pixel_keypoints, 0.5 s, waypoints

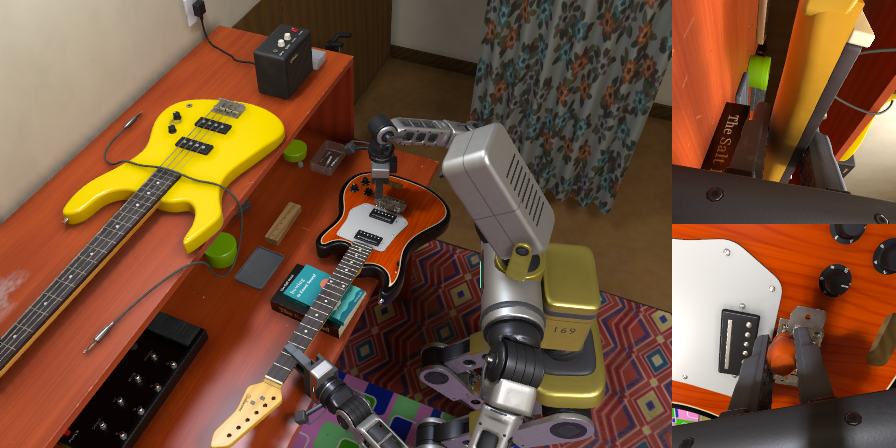R 118 -91 1807, 0 72 70, 4 -70 72, 17. L -104 294 1486, -68 -51 52, 1 -72 -70, 22. Base. Camera 1368, -3 -68 -73

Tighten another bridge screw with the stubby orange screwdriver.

R543400503538453506545447499 L489742502454688507454695497 B500500500
